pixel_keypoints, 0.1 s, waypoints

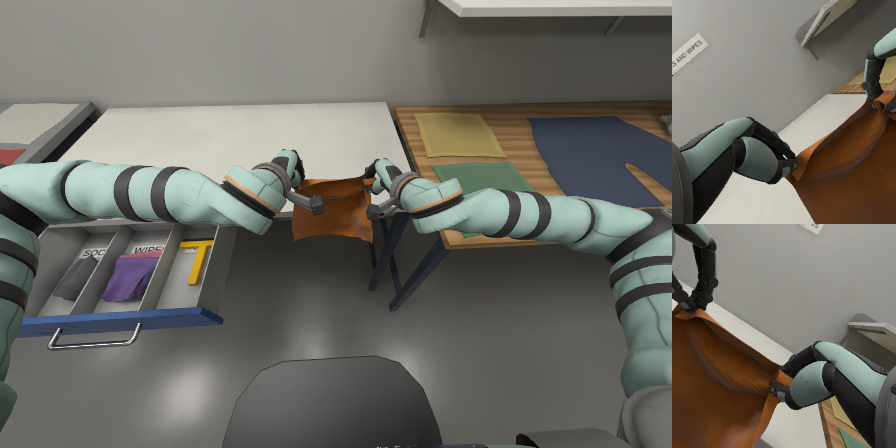R 70 -87 504, -34 20 92, -5 -98 19, 0, tips 14 36 102, 18 47 104, 3 49 104. L -76 -93 471, 14 18 97, 5 98 -19, 0, tips 13 -36 103, 17 -48 105, 3 -46 105. Base. Head -3 45. Camera 1312, 1 -57 -82

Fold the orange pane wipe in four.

R556383572527432554527416557t500505498i500494498m500499500 L443363593464417569464405569t501490496i500509497m500502499 B500500500 E502500
